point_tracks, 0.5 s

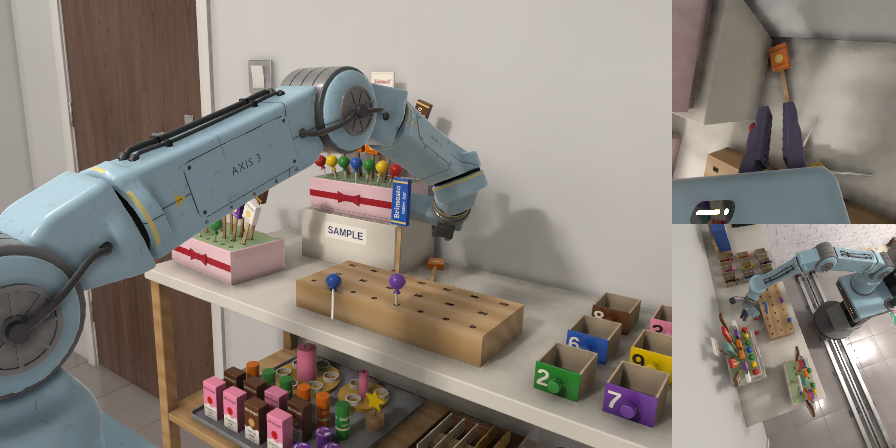R 209 18 1099, 7 49 87, 95 25 -21, 13. Base. Camera 391, 1 -97 -25
0: (451.3, 199.5, 0.995)
1: (436.0, 230.3, 1.102)
2: (453.2, 234.7, 1.095)
base: (0.000, 0.000, 0.000)

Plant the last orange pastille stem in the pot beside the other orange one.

0: (444.3, 229.5, 1.015)
1: (429.4, 258.4, 1.121)
2: (446.3, 262.7, 1.115)
